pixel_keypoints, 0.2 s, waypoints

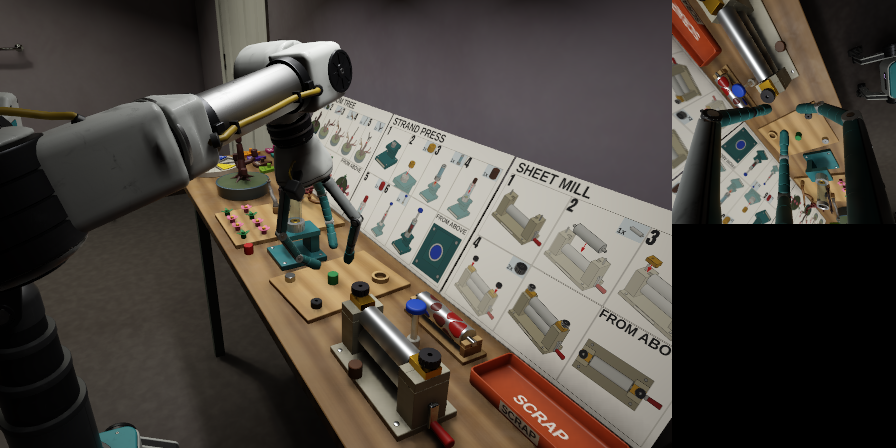R -6 47 759, 25 80 55, -82 -13 56, 44, tips 0 -28 199, 24 14 199, -24 15 199. Base. Camera 533, 0 -91 -42

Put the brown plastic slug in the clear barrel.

R482507416525607425492595427i500500500m500500500 B500500500
